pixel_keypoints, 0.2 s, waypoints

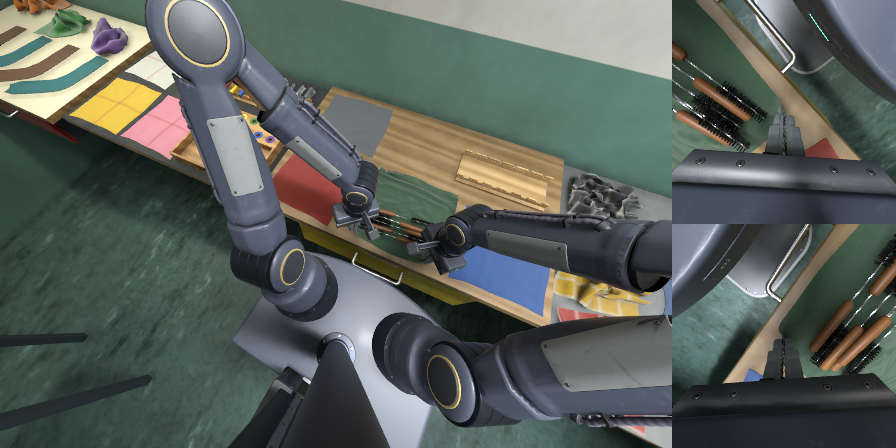R 249 95 625, 0 41 91, -28 -88 39, 2. L 49 6 666, 0 40 92, -96 26 -11, 2. Base. Head 30 66. Camera 1464, 0 -40 -91

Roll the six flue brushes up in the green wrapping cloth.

R610527500592556497588541502 L520471500511502499521498501 B500500500
